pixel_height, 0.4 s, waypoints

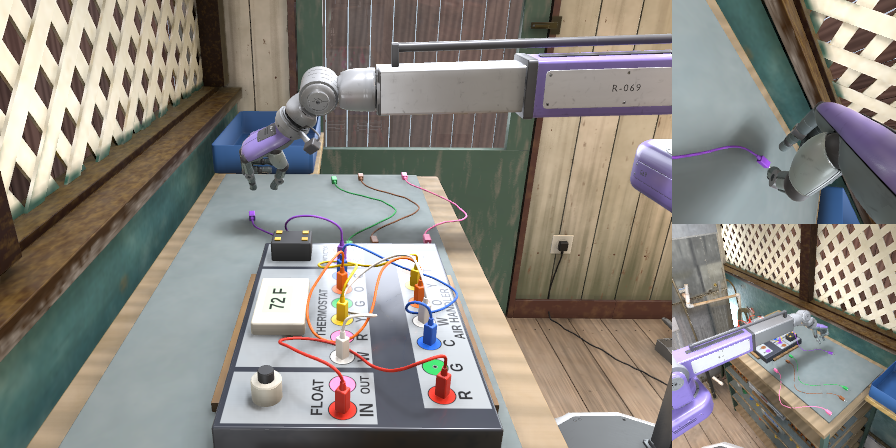R -142 359 1016, -2 92 39, -100 1 -6, 9, tips 15 28 122, 15 68 123, 6 36 87, -8 32 78, -18 32 71. Base. Camera 467, 0 40 92, 100 0 0

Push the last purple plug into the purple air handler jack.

R251192074514490502501t500500500i500500500m500500499r500500500l500500500 B500500500
